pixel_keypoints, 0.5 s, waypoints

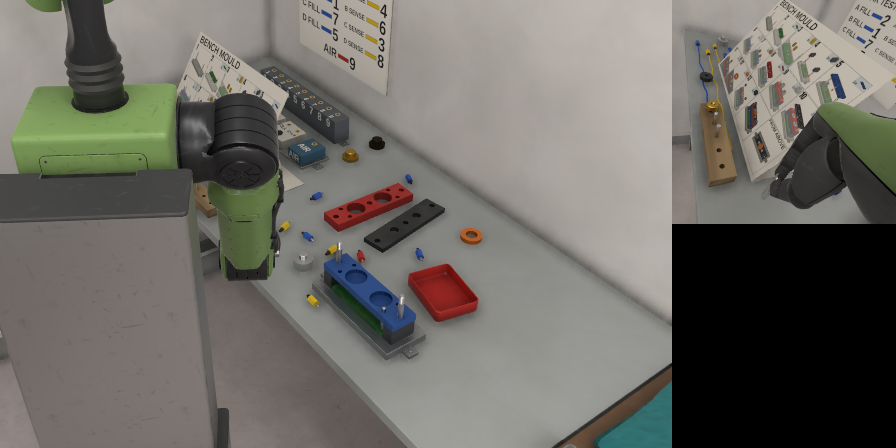R -217 -116 1694, -19 73 65, 9 -65 75, 0, tips 15 38 124, 16 55 126, 7 45 63, -10 42 56. Base. Camera 1085, 2 -80 -60

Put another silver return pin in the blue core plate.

R467401422458473429464465429t501511496i502488495m500500500r500500500 B500500500
